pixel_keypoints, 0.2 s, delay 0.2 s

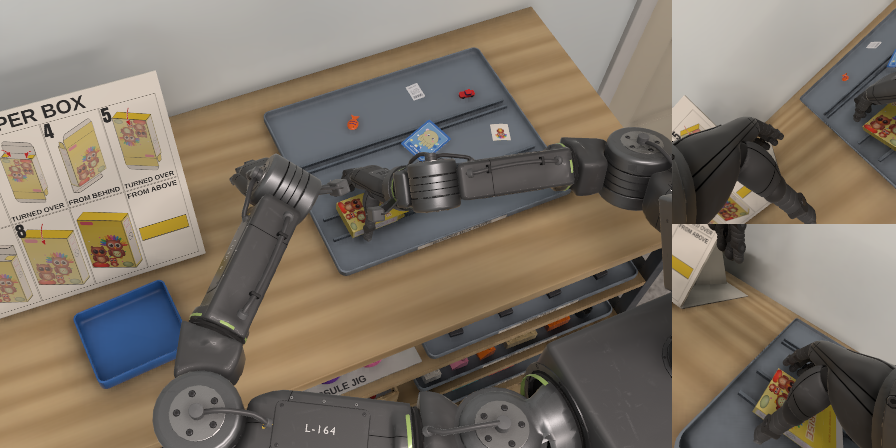R 28 -19 1366, -29 60 75, -48 -76 43, 79, tips 12 -7 104, 18 85 105, 3 85 106, -11 85 103, -23 82 89. L -95 -28 1248, -3 53 85, 40 79 -47, 81, tips 12 11 103, 18 -89 104, 4 -90 105, -11 -90 102, -24 -88 86. Base. Camera 1182, 3 -53 -85

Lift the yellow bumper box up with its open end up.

R574357472564475472529400475t500499500i500501500m500501500r500501500l499504498 L455391514468506514443426513t500498501i500504502m500501500r500505500l500503502 B500500500
